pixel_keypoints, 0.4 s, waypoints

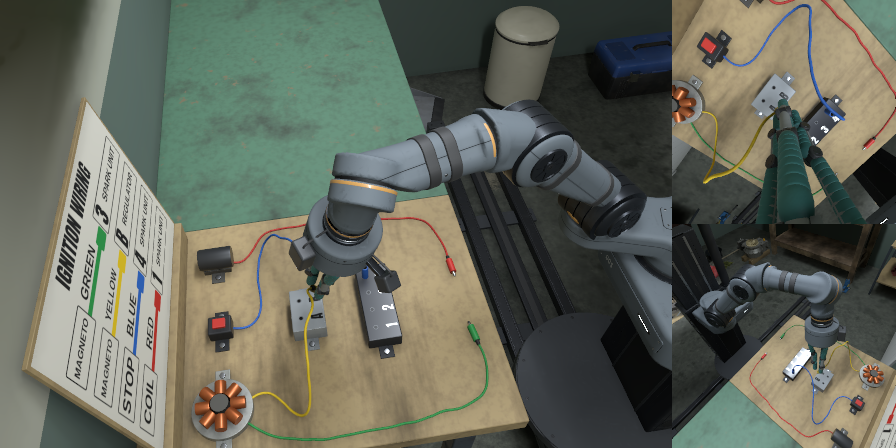R -25 95 913, -20 48 86, -1 -87 49, 14. Base. Camera 870, -5 -63 -78

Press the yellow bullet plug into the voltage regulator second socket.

R496525531470593515473579511 B500500500
